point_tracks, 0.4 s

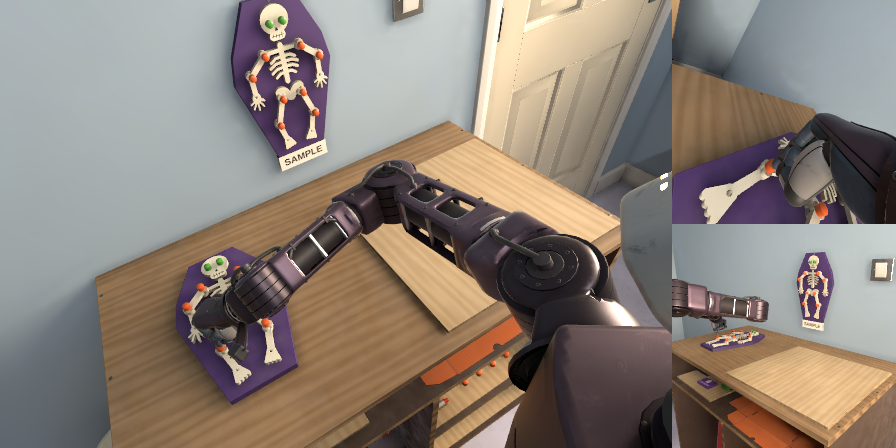R -203 204 678, -4 71 70, -96 -23 18, 0, tips 18 37 68, 15 38 104, 5 37 62, -8 34 56, -19 33 51. Base. Camera 640, -13 -71 -69
0: (204.3, 300.7, 0.594)
1: (223.2, 341.9, 0.676)
2: (212.9, 338.6, 0.680)
3: (0.018, 0.037, 0.068)
4: (0.015, 0.038, 0.104)
5: (0.005, 0.037, 0.062)
6: (-0.008, 0.034, 0.056)
7: (-0.019, 0.033, 0.051)
base: (0.000, 0.000, 0.000)

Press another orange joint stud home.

0: (208.0, 305.7, 0.604)
1: (226.9, 345.6, 0.686)
2: (216.7, 342.4, 0.690)
3: (0.018, 0.038, 0.068)
4: (0.014, 0.041, 0.105)
5: (0.005, 0.037, 0.063)
